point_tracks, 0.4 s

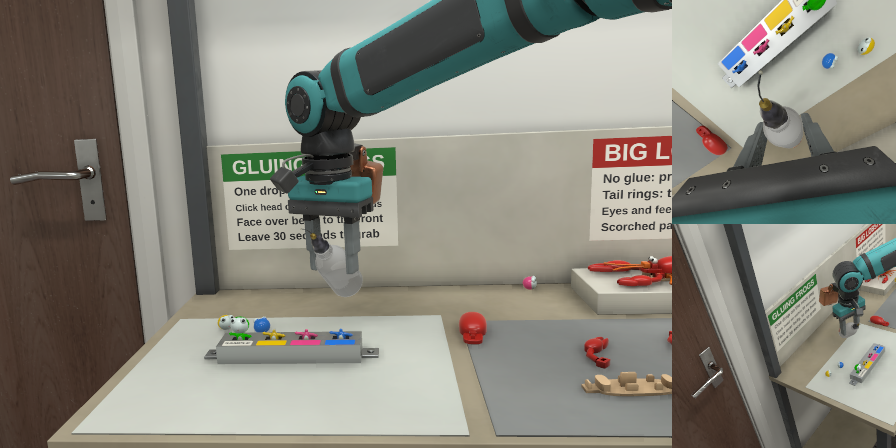R -3 55 843, 6 97 23, -88 -6 48, 47. Camera 1122, -5 -98 -20
0: (327.8, 178.1, 0.815)
1: (354.1, 263.6, 0.827)
2: (312.8, 259.3, 0.859)

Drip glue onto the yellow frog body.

0: (403.7, 187.0, 0.853)
1: (391.6, 269.0, 0.810)
2: (359.4, 260.9, 0.858)
